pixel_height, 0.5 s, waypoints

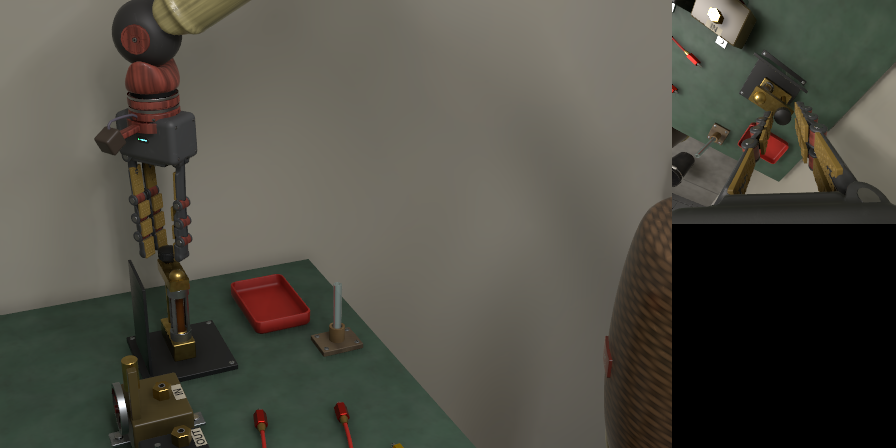R -218 499 1026, 1 100 0, -88 1 48, 34. Camera 654, 1 42 91, 100 -1 0

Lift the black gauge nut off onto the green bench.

R166241156501595501484
